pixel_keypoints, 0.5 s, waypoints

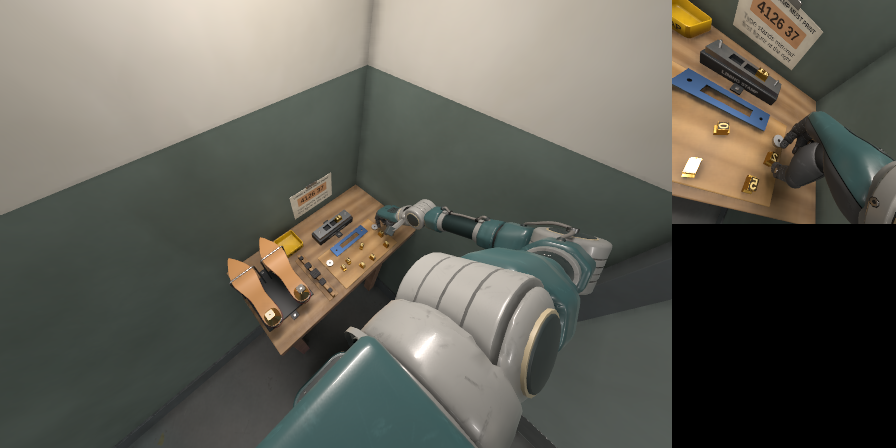R 181 18 870, 0 57 82, -57 -68 47, 13, tips 15 27 124, 15 67 126, 7 43 74, -10 40 66, -21 39 60. Base. Head -42 55. Camera 1582, 0 -57 -82

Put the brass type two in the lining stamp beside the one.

R550482522546512523542507517t500503500i500495499m500500500r500500500l501500499
